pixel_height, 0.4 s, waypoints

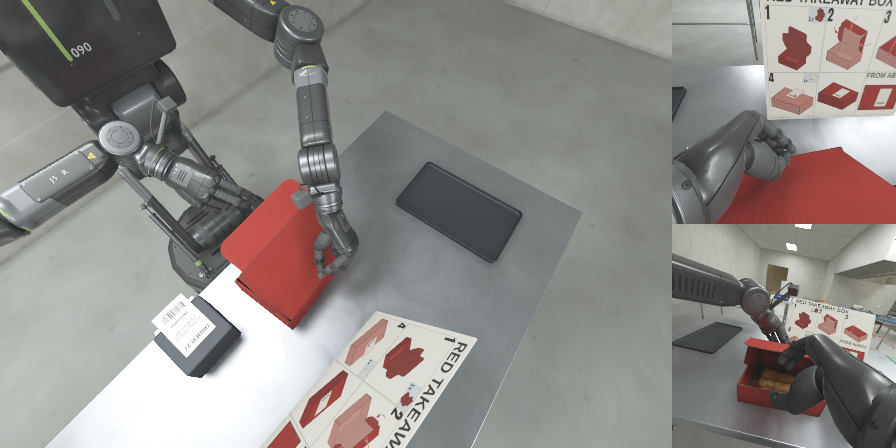R -199 550 378, 58 80 14, 65 -35 -67, 41, tips 15 19 124, 23 75 125, 6 75 125, -10 40 66, -22 39 60. L -26 629 238, -42 80 -42, -85 -19 48, 0, tips 13 -44 120, 25 -49 125, 4 -51 126, -10 -41 61, -22 -40 55. Base. Camera 747, 0 87 48, 100 0 0

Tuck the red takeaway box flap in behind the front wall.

R238189197528502523499t500500501i499501500r500500500l500500500 L318267127499497499500t499501500i499501500m500500500r500500497l501499498 B500500500
